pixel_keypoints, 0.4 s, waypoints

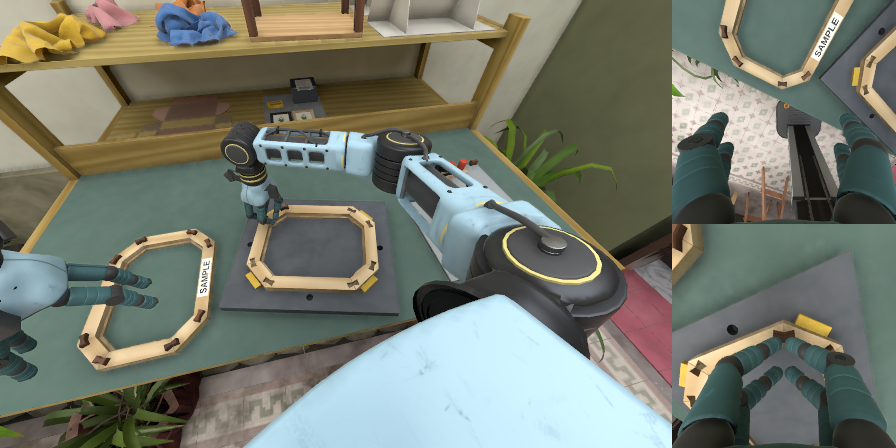R -185 -22 645, -1 62 79, 40 -72 57, 2, tips 18 -9 131, 19 9 131, -19 9 131, -19 -9 131. L -321 127 308, 0 62 79, 78 -49 39, 112, tips 19 66 131, 19 -66 131, -19 -66 131, -19 66 131. Base. Head -39 52. Camera 1428, 0 -62 -79

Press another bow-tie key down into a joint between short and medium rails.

R421443517429497512435485518t500501499i500500500m500501500r500499500 L148586500308599500188698500 B500500500
